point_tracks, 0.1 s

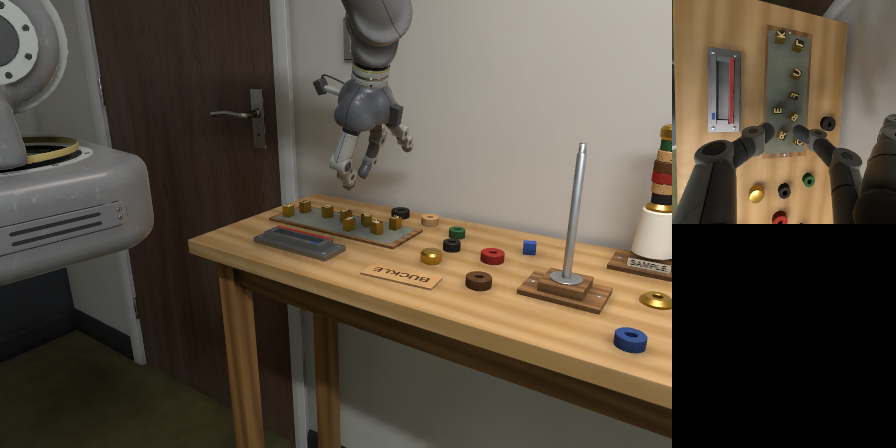R 39 -93 962, -8 77 64, 59 -48 65, 23, tips 0 -24 175, 30 125 157, 0 22 178, -30 125 157. Camera 348, -2 -95 -32
0: (364.3, 111.1, 0.885)
1: (349.6, 176.1, 0.948)
2: (363.0, 166.2, 0.976)
3: (0.000, -0.024, 0.175)
4: (0.030, 0.125, 0.157)
5: (0.000, 0.022, 0.178)
6: (-0.030, 0.125, 0.157)

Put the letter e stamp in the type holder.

0: (365.5, 128.8, 0.917)
1: (344.3, 190.8, 0.971)
2: (358.0, 183.1, 1.002)
3: (0.000, -0.025, 0.176)
